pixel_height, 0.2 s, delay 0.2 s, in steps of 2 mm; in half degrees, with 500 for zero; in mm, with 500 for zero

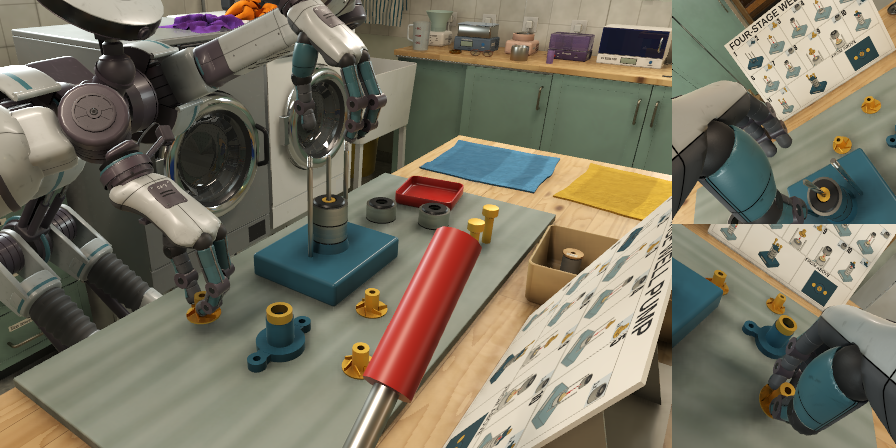R -177 405 618, 6 100 -2, 82 -6 -57, 8, tips 22 45 153, 35 71 154, 9 76 155. L -4 217 790, 1 100 1, -82 0 57, 62, tips 22 -17 153, 34 -99 155, 9 -100 155. Camera 1374, 1 44 90, 100 -1 0

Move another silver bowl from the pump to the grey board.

R199310471500500500492t500523491i497490496m499487494 L328178534499500501499t499501500i500499500m500500500
